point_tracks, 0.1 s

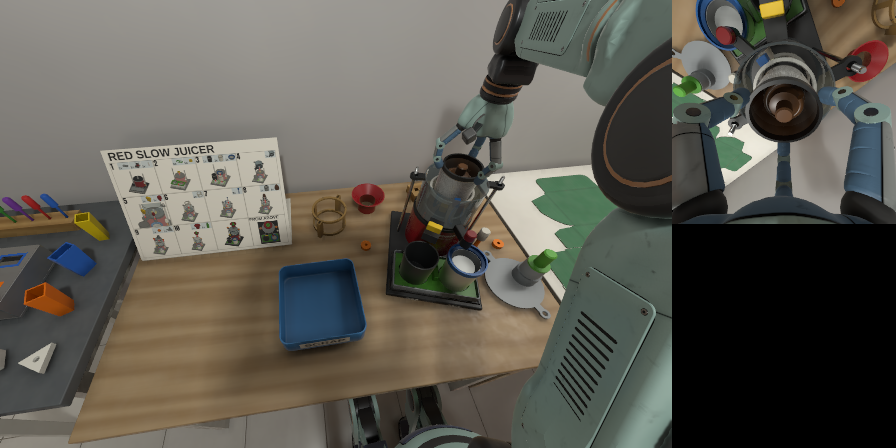R 282 -131 578, 0 63 78, -35 -73 59, 83, tips 0 -49 146, 44 25 146, -43 24 147. Base. Head -8 51. Camera 644, 0 -63 -78
0: (487.9, 111.5, 0.484)
1: (478.8, 178.5, 0.547)
2: (448.9, 150.5, 0.608)
3: (0.000, -0.049, 0.146)
4: (0.044, 0.025, 0.146)
5: (-0.043, 0.024, 0.147)
base: (0.000, 0.000, 0.000)
head: (-0.139, 0.890)

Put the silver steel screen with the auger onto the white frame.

0: (484.3, 119.2, 0.496)
1: (473.5, 181.6, 0.564)
2: (448.7, 157.6, 0.615)
3: (0.000, -0.034, 0.144)
4: (0.022, 0.013, 0.142)
5: (-0.022, 0.013, 0.142)
head: (-0.136, 0.890)
